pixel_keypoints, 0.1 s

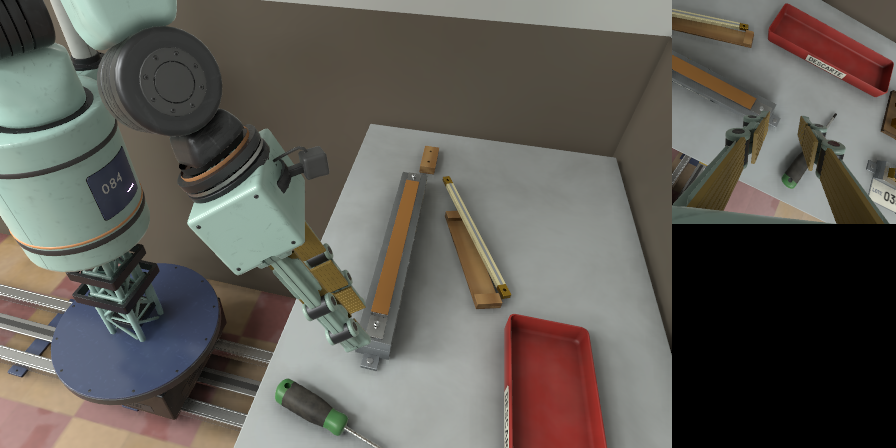R 15 114 576, 49 69 54, 5 59 -81, 47. Camera 600, -1 -73 -68

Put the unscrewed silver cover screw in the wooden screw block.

R470535503510601512525654513
